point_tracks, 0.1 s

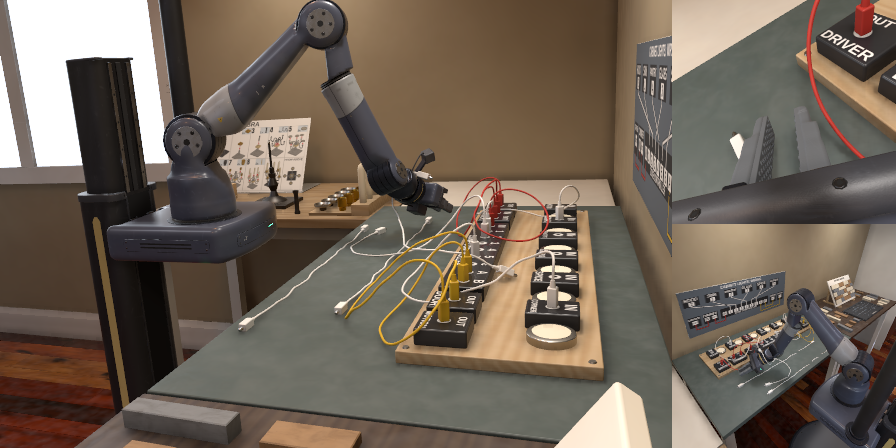R 255 -40 1508, 65 28 71, 71 10 -69, 21. Base. Camera 1187, -7 -97 -22
0: (413.4, 190.2, 1.423)
1: (434.7, 205.3, 1.522)
2: (448.9, 206.8, 1.493)
base: (0.000, 0.000, 0.000)

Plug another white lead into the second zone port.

0: (414.9, 190.4, 1.424)
1: (436.0, 207.1, 1.522)
2: (450.7, 205.4, 1.495)
